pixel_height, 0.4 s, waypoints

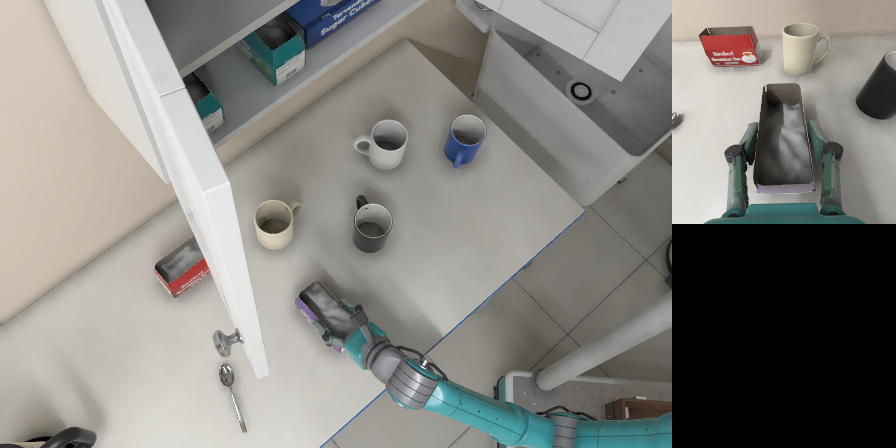R 58 1412 373, -58 50 65, 74 0 67, 60. Camera 1480, 4 93 37, 100 -5 0

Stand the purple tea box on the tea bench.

R339319082500501501494
